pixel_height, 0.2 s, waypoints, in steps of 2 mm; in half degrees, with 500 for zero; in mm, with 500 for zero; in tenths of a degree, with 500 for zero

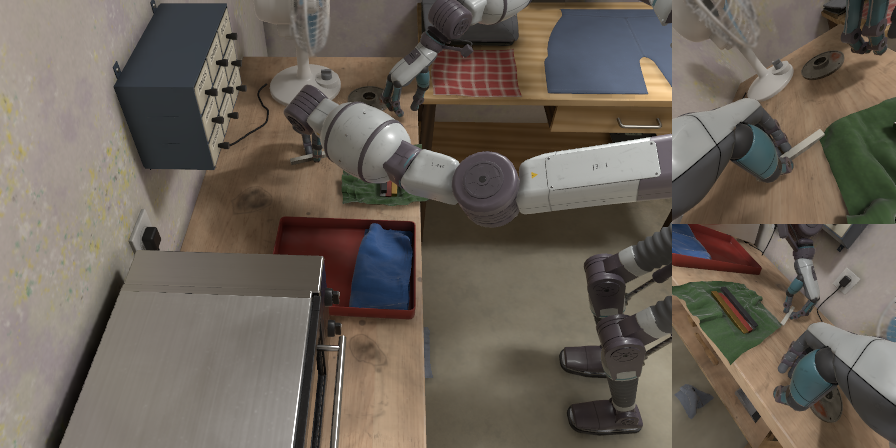R 149 979 1313, 0 100 1, -94 1 -34, 24, tips 21 36 153, 30 80 155, 6 81 154. L -96 1015 1183, 0 100 0, 20 0 -98, 8, tips 22 -43 153, 30 -73 154, 6 -71 155. Base. Camera 1855, -3 74 67, 100 4 0

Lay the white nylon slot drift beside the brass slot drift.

R406106438500500500501t500499501i500500500m500500500 L315150422500500500492t502482494i500511496m501506498 B500500500
